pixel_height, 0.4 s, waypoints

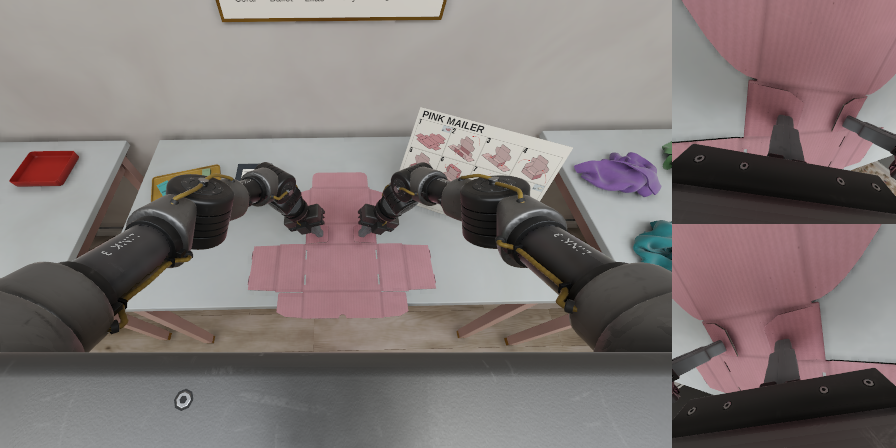R 84 806 455, -41 91 0, 91 41 0, 0. L -53 807 455, 40 91 0, 91 -40 0, 0. Base. Head 0 59. Camera 830, 0 86 52, 100 0 0

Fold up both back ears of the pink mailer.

R373228092500500494501 L308229091501500505501 B500500500
